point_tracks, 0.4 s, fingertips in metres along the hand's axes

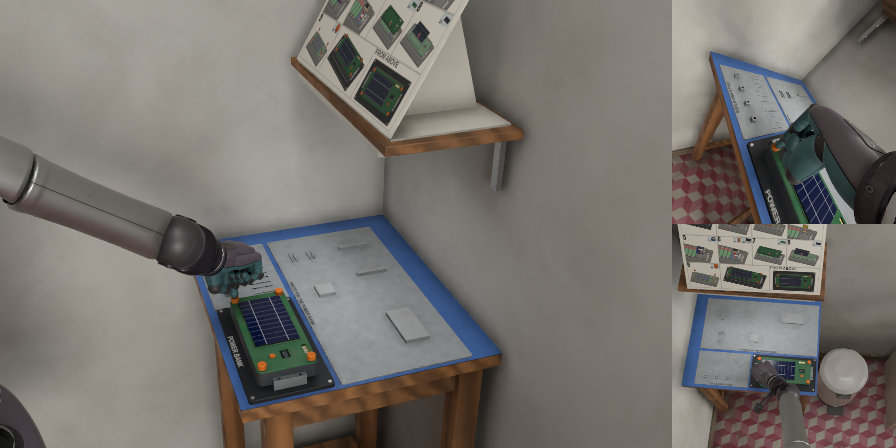R -174 117 1311, 9 78 62, 43 -59 68, 0, tips 21 44 80, 17 49 125, 6 44 75, -10 40 66, -23 38 60. Base. Camera 771, 0 -89 -47
0: (220.5, 237.5, 1.237)
1: (230.0, 295.1, 1.305)
2: (236.1, 287.4, 1.318)
3 thumb: (0.021, 0.044, 0.080)
4 index: (0.017, 0.049, 0.125)
5 middle: (0.006, 0.044, 0.075)
6 ring: (-0.010, 0.040, 0.066)
7 little: (-0.023, 0.038, 0.060)
base: (0.000, 0.000, 0.000)

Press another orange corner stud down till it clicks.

0: (237.6, 204.5, 1.199)
1: (240.7, 271.3, 1.252)
2: (247.1, 265.0, 1.268)
